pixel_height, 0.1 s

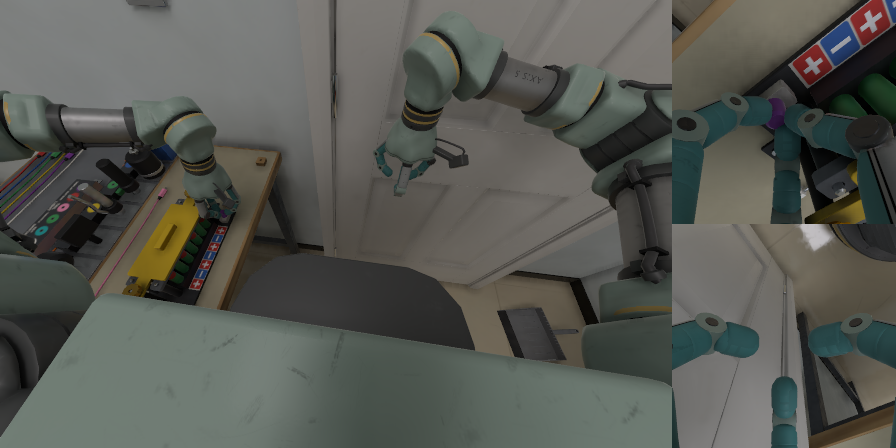R 138 379 339, 1 100 0, -95 1 -30, 36, tips 0 -26 132, 23 12 132, -22 13 132. L -300 477 324, -17 98 -7, -25 -11 -96, 7, tips 0 9 146, 16 -8 145, -7 -1 144. Base. Camera 518, 0 86 51, 100 0 0

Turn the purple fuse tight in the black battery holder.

R397180139500500500499t500500500i500499500m500501500 L218210043500500500502t500481489i475513484m522510484 B500500500
